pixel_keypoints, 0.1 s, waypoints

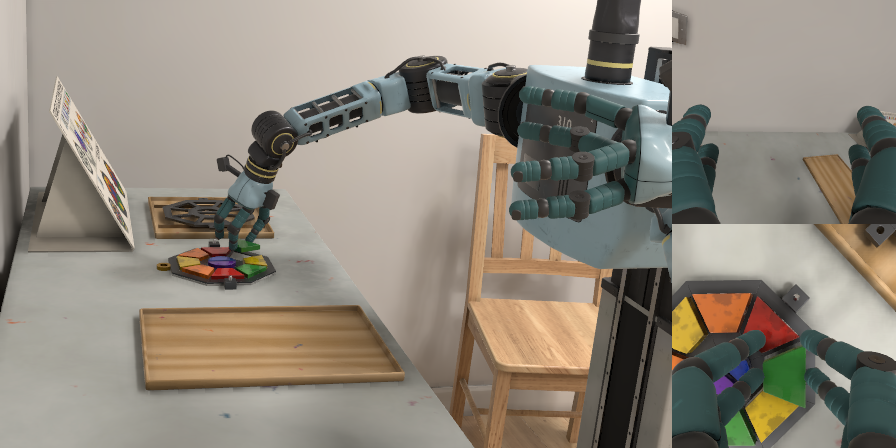R -191 22 1791, -37 82 43, 51 -21 84, 26, tips 19 -22 130, 19 21 130, -19 26 131, -19 -25 131. L 168 -64 821, -98 -6 21, 20 -57 79, 112, tips 19 66 131, 19 -66 131, -19 -66 131, -19 66 131. Base. Camera 585, 7 -96 -28

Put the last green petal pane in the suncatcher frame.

R419443501391528501405519501t500499500i500500500m500495499r500504498 L836398500695334500688450500 B500500500
